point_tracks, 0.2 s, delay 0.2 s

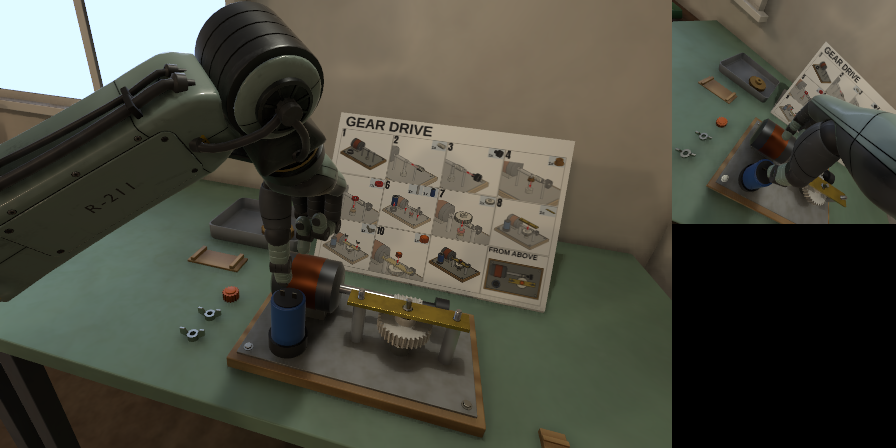R -53 41 469, -6 88 47, 26 -44 86, 33, tips 19 20 149, 19 91 150, 8 52 90, -13 48 79. Camera 410, 7 -88 -47
0: (294.6, 165.8, 0.412)
1: (286.3, 265.6, 0.446)
2: (300.9, 244.4, 0.491)
3: (0.019, 0.020, 0.149)
4: (0.019, 0.091, 0.150)
5: (0.008, 0.052, 0.090)
6: (-0.013, 0.048, 0.079)

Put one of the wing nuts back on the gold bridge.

0: (238.1, 160.0, 0.422)
1: (237.9, 253.5, 0.466)
2: (248.7, 242.1, 0.491)
3: (0.019, 0.035, 0.149)
4: (0.021, 0.075, 0.150)
6: (-0.014, 0.049, 0.079)
